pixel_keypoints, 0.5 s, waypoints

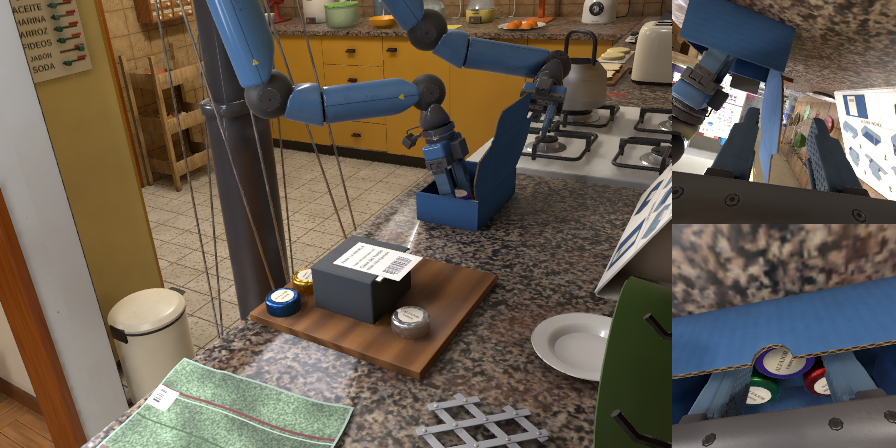R 259 -64 1288, 33 91 24, 57 -40 72, 63. L 434 -217 1339, -42 73 -54, 90 23 -38, 44. Base. Camera 542, -8 -90 -43

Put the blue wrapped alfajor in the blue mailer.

R599318462607412464623394463 L706303500 B500500500
